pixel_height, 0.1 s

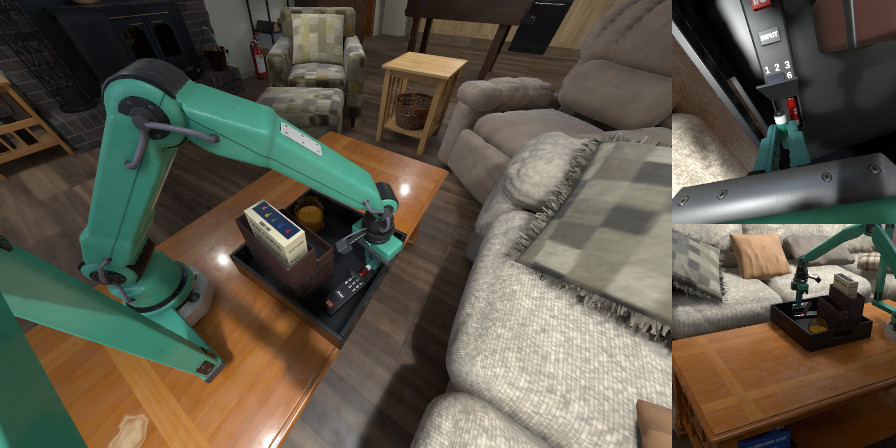R 96 504 312, 5 100 1, -66 3 75, 13. Camera 584, 0 75 66, 100 0 0

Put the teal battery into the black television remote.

R371266057500498499487
